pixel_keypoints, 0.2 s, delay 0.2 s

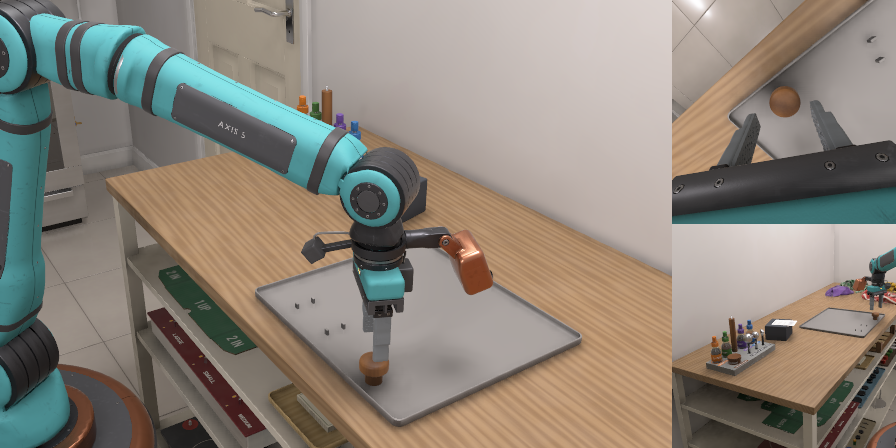R 54 155 1053, 0 90 44, -15 -44 89, 60. Base. Camera 680, 0 -90 -44

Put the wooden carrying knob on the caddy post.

R541568509
